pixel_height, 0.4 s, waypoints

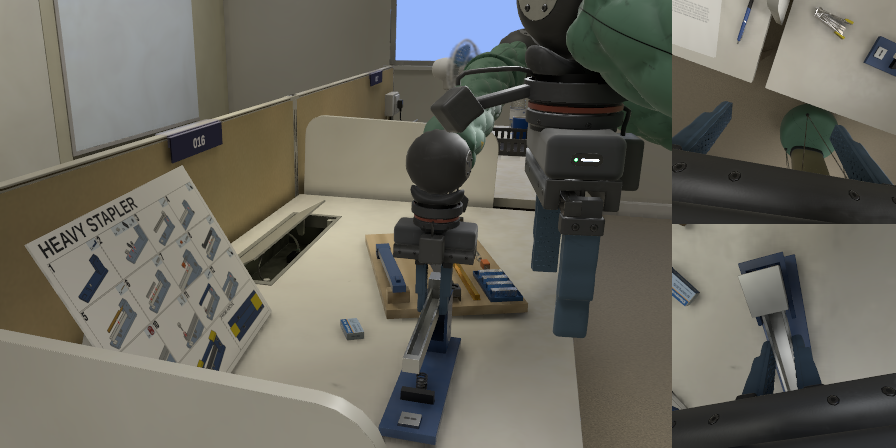R 138 391 864, 0 100 0, 96 0 -29, 20. L 165 190 455, 0 100 0, 16 0 99, 110. Camera 500, 0 30 95, 100 0 0

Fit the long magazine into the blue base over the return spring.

R432309099500500500480 L556283310500500500500
